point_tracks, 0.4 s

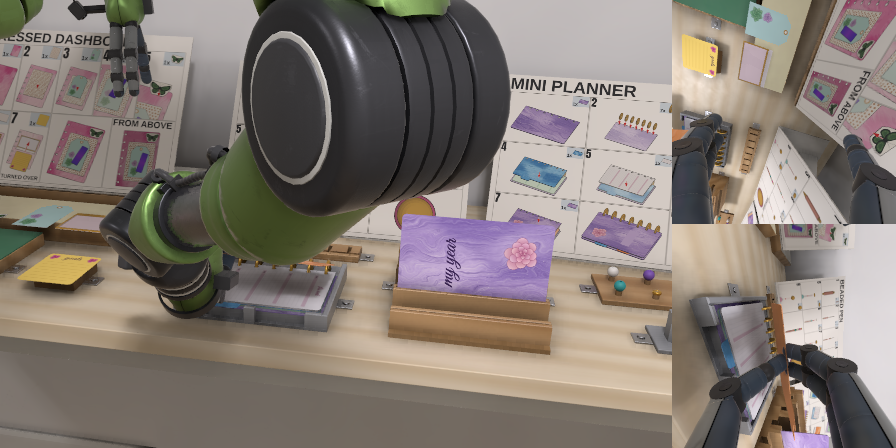R -134 40 853, 16 -13 98, 10 -98 -15, 0, tips 0 -4 143, 12 7 146, -12 7 146. L -323 -232 1118, 6 94 33, -5 -32 94, 126, tips 0 75 145, 12 -74 147, -12 -74 147. Base. Camera 434, 3 -94 -35
0: (191.2, 275.2, 0.736)
1: (225.6, 263.3, 0.855)
2: (226.9, 247.5, 0.852)
3: (0.000, -0.004, 0.143)
4: (0.012, 0.007, 0.146)
5: (-0.012, 0.007, 0.146)
10: (124.0, 1.9, 1.078)
11: (144.9, 74.2, 1.187)
12: (125.0, 85.8, 1.049)
13: (0.000, 0.075, 0.145)
14: (0.012, -0.074, 0.147)
15: (-0.012, -0.074, 0.147)
base: (0.000, 0.000, 0.000)

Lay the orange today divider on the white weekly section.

0: (191.3, 287.4, 0.745)
1: (225.9, 272.1, 0.863)
2: (226.8, 256.5, 0.860)
3: (0.000, 0.021, 0.127)
4: (0.012, -0.015, 0.134)
5: (-0.012, -0.015, 0.134)
10: (124.1, 2.1, 1.079)
11: (145.0, 74.3, 1.187)
12: (125.1, 86.0, 1.049)
